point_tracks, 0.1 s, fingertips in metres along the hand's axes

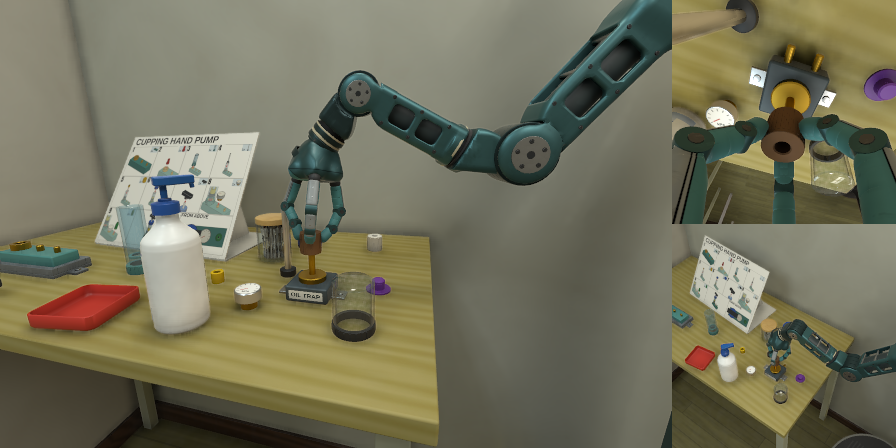R -44 17 542, -9 99 6, 87 11 -47, 31, tips 0 -24 152, 20 12 152, -21 12 152. Base. Camera 261, -2 -97 -24
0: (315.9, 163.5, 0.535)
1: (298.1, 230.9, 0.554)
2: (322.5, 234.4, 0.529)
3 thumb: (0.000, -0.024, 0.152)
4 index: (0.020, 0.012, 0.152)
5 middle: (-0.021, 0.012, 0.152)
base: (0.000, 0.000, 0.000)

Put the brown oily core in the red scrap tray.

0: (315.5, 138.6, 0.527)
1: (300.7, 208.1, 0.543)
2: (318.3, 209.9, 0.526)
3 thumb: (0.000, -0.014, 0.148)
4 index: (0.006, 0.003, 0.145)
5 middle: (-0.007, 0.004, 0.145)
